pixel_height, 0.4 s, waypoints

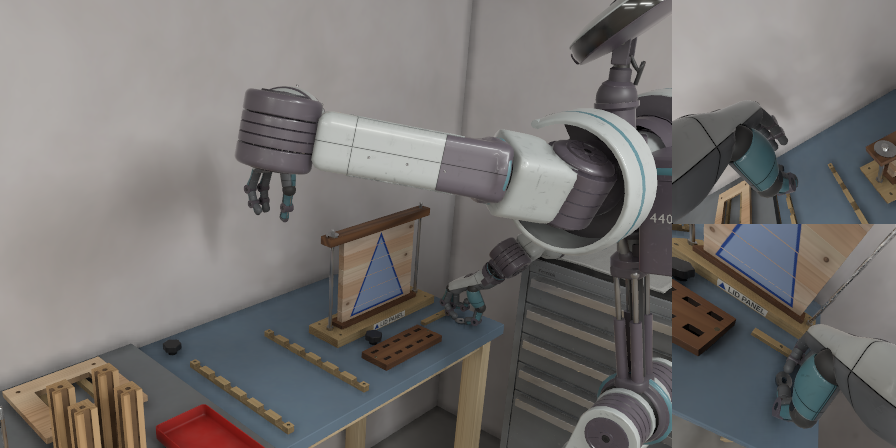R 374 894 1747, 0 100 0, -70 0 71, 11, tips 24 35 133, 26 79 136, 9 54 87. L -131 512 1543, -1 100 1, 71 1 -71, 54, tips 21 -21 153, 30 -95 155, 5 -95 154. Base. Camera 894, 1 33 94, 100 -3 0

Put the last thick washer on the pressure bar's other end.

R460318007500500500489t500503499i500497498m500501495 L272208382500500500501t500500500m500499500
